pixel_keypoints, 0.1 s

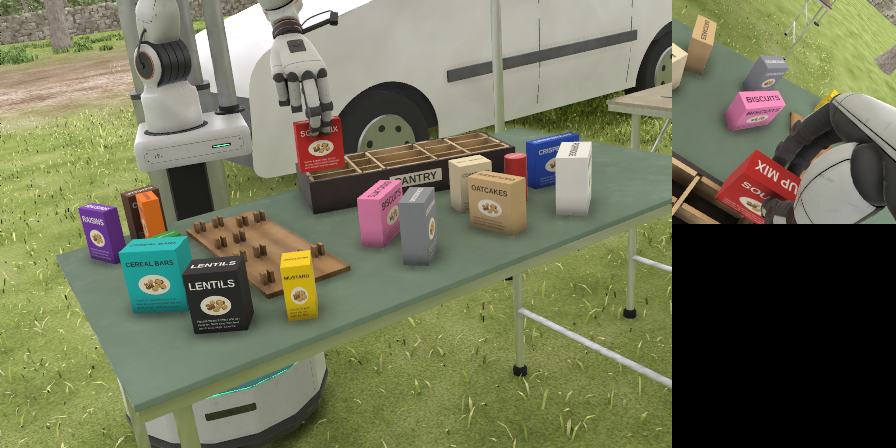R -41 -209 1451, 12 93 34, 23 30 -92, 27, tips 22 43 176, 34 91 178, 9 91 178, -15 61 79, -31 59 72. Base. Camera 491, -12 -93 -34

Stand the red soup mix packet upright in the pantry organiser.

R484268511490349507492354517t501516496i499491498m499492497r500500500l501500500 B500500500
